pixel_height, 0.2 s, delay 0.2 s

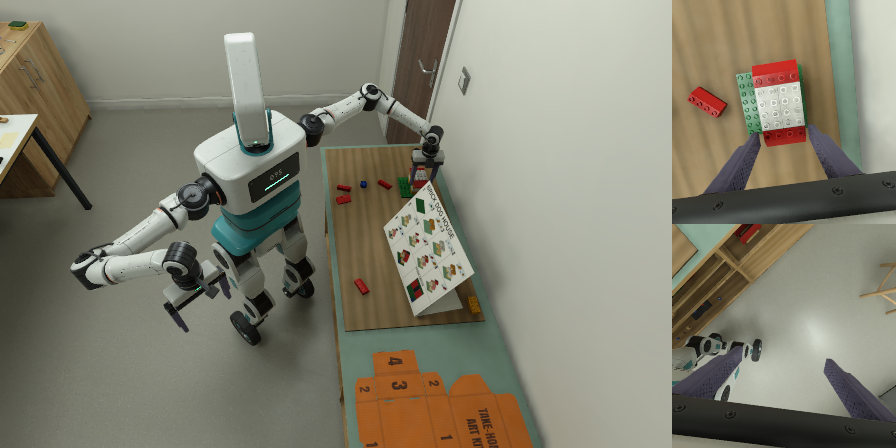R -328 1003 484, 0 100 0, -69 0 -72, 128. L 419 1239 1236, 0 100 0, 100 0 5, 75. Base. Camera 1336, 2 78 62, 100 -3 0

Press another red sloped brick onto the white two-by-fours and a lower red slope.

R205309333 L412178142500511500506 B500500500
